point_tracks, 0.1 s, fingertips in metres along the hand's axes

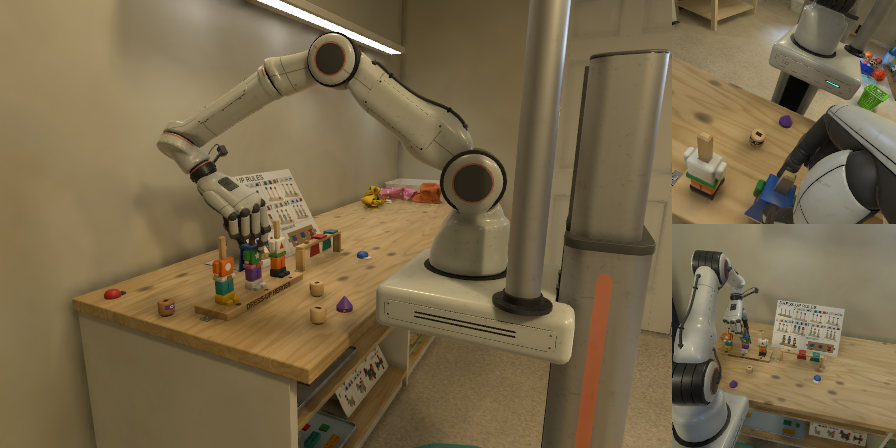R -212 49 1081, 9 89 45, 88 14 -46, 17, tips 22 40 176, 22 93 178, 10 64 89, -15 61 80, -31 59 72. Base. Camera 415, 0 -98 -21
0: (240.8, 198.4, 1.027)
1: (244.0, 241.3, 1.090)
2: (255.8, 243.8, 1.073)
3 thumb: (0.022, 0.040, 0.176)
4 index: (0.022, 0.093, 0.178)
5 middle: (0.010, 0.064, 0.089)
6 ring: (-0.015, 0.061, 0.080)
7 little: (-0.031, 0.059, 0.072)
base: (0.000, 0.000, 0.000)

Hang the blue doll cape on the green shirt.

0: (240.7, 197.5, 1.027)
1: (243.7, 240.5, 1.089)
2: (255.8, 243.0, 1.072)
3 thumb: (0.022, 0.039, 0.176)
4 index: (0.022, 0.094, 0.178)
7 little: (-0.030, 0.059, 0.073)
